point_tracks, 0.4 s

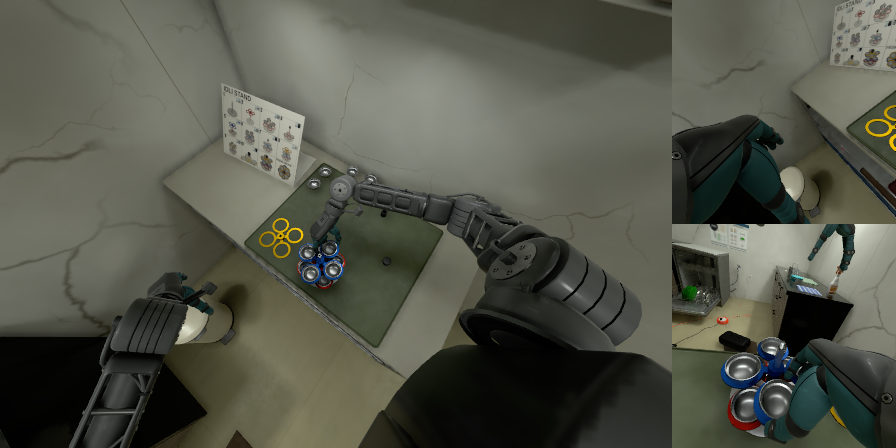R -27 80 781, 16 68 71, -86 46 -24, 41, tips 15 8 124, 15 85 125, 6 43 74, -10 40 65. L -346 172 548, 0 45 89, 76 57 -29, 96, tips 15 12 123, 21 -106 124, 4 -106 125, -13 -107 122. Base. Camera 1673, 0 -45 -89
0: (319.8, 222.6, 0.695)
1: (334.7, 241.9, 0.788)
2: (319.5, 250.3, 0.774)
3: (0.015, 0.008, 0.124)
4: (0.015, 0.085, 0.125)
5: (0.006, 0.043, 0.074)
6: (-0.010, 0.040, 0.065)
10: (159.2, 282.7, 0.441)
11: (207.7, 309.7, 0.531)
12: (180.2, 278.0, 0.565)
13: (0.015, 0.012, 0.123)
14: (0.021, -0.106, 0.124)
15: (0.004, -0.106, 0.125)
16: (-0.013, -0.107, 0.122)
base: (0.000, 0.000, 0.000)

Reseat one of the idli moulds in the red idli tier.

0: (318.2, 217.7, 0.690)
1: (333.8, 239.0, 0.779)
2: (317.8, 247.2, 0.765)
4: (0.015, 0.086, 0.125)
5: (0.007, 0.044, 0.074)
6: (-0.009, 0.040, 0.066)
